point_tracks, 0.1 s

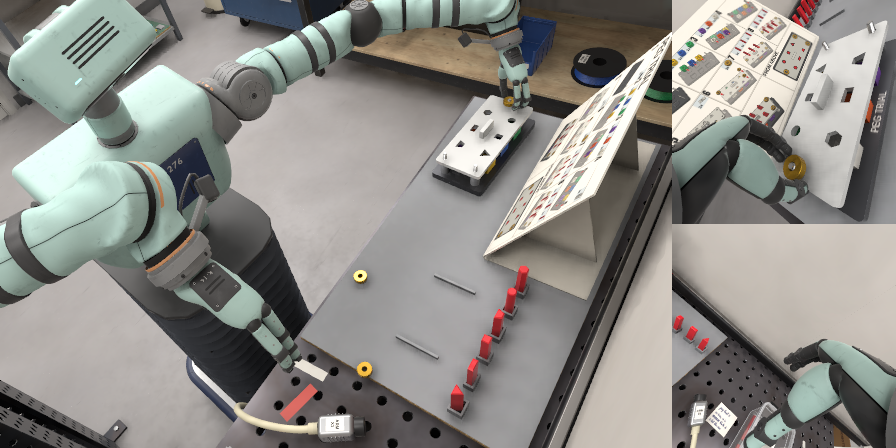R -85 121 568, 17 61 77, 75 43 -51, 81, tips 13 -10 103, 18 89 104, 3 89 105. L 389 -278 1144, 17 61 77, -35 -70 63, 33, tips 12 -16 105, 18 -62 105, 3 -62 105. Base. Camera 866, -18 -61 -78
0: (220.8, 274.7, 0.475)
1: (229.2, 308.9, 0.593)
2: (290.4, 357.7, 0.542)
3: (0.013, -0.010, 0.103)
4: (0.018, 0.089, 0.104)
5: (0.003, 0.089, 0.105)
10: (514.6, 52.0, 1.052)
11: (502.7, 92.1, 1.161)
12: (516.2, 105.1, 1.128)
13: (0.012, -0.016, 0.105)
14: (0.018, -0.062, 0.105)
15: (0.003, -0.062, 0.105)
base: (0.000, 0.000, 0.000)

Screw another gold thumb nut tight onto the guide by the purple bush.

0: (220.2, 273.3, 0.474)
1: (228.7, 307.9, 0.592)
2: (290.0, 356.7, 0.541)
10: (514.7, 51.2, 1.050)
11: (502.7, 91.4, 1.160)
12: (516.3, 104.5, 1.127)
13: (0.013, -0.016, 0.105)
